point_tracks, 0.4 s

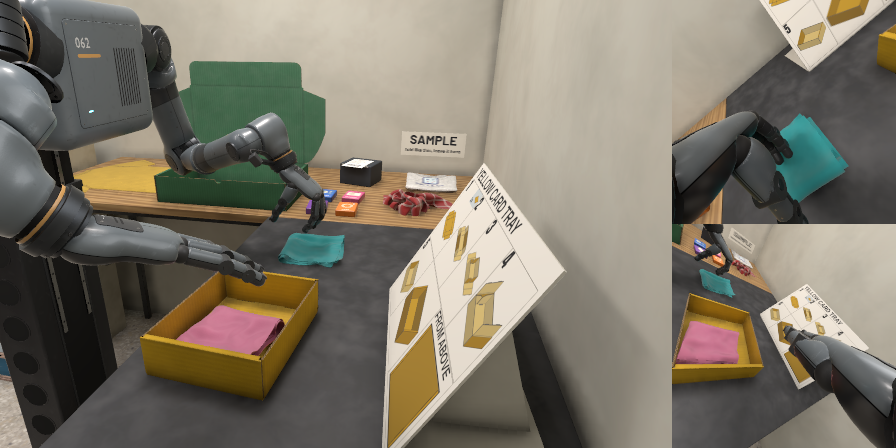R -183 97 484, 11 90 41, 84 -31 45, 28, tips 58 103 74, 33 143 97, 6 153 101, -22 144 97. L -81 1 1052, -15 92 37, -98 -19 8, 63, tips 11 20 118, 25 -60 124, 6 -60 125, -14 -68 121. Base. Camera 444, 1 -93 -35
0: (130.3, 210.6, 0.435)
1: (140.0, 322.9, 0.473)
2: (185.6, 305.0, 0.495)
3: (0.058, 0.103, 0.074)
4: (0.033, 0.143, 0.097)
5: (0.006, 0.153, 0.101)
6: (-0.022, 0.144, 0.097)
10: (306.5, 174.0, 1.007)
11: (282.6, 220.2, 1.055)
12: (317.6, 227.1, 1.048)
13: (0.011, 0.020, 0.118)
14: (0.025, -0.060, 0.124)
15: (0.006, -0.060, 0.125)
16: (-0.014, -0.068, 0.121)
base: (0.000, 0.000, 0.000)

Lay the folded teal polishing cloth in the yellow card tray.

0: (130.3, 210.7, 0.435)
1: (140.0, 323.0, 0.473)
2: (185.6, 305.0, 0.495)
4: (0.033, 0.142, 0.097)
5: (0.006, 0.152, 0.102)
10: (304.0, 184.9, 1.014)
11: (282.5, 231.2, 1.063)
12: (317.4, 236.8, 1.054)
13: (0.011, 0.019, 0.119)
16: (-0.015, -0.068, 0.121)
